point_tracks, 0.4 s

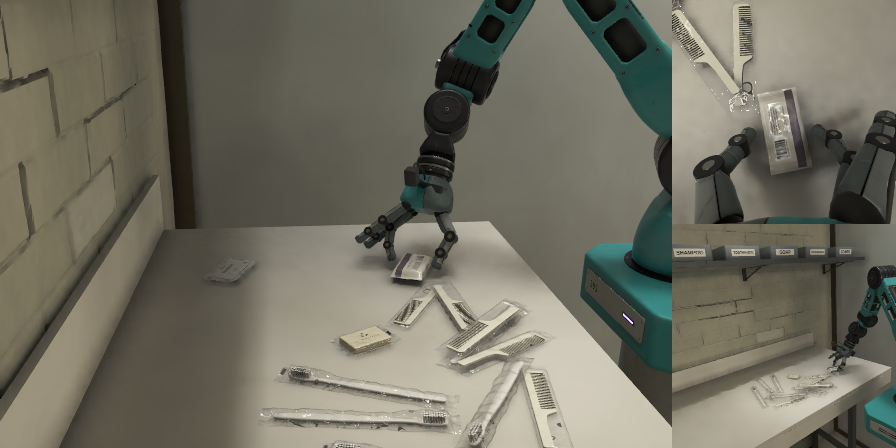R 120 49 1068, -24 96 -15, -89 -16 42, 57, tips 0 -37 121, 19 86 109, 0 35 123, -19 86 109. Camera 416, 0 -95 -32
0: (430.8, 180.6, 1.086)
1: (437.7, 259.7, 1.052)
2: (390.1, 250.7, 1.084)
3: (0.000, -0.037, 0.121)
4: (0.019, 0.086, 0.109)
5: (0.000, 0.035, 0.123)
6: (-0.019, 0.086, 0.109)

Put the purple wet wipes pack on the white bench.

0: (430.6, 187.0, 1.089)
1: (437.5, 266.1, 1.055)
2: (390.0, 257.0, 1.087)
4: (0.019, 0.087, 0.108)
5: (0.000, 0.036, 0.123)
6: (-0.019, 0.086, 0.108)
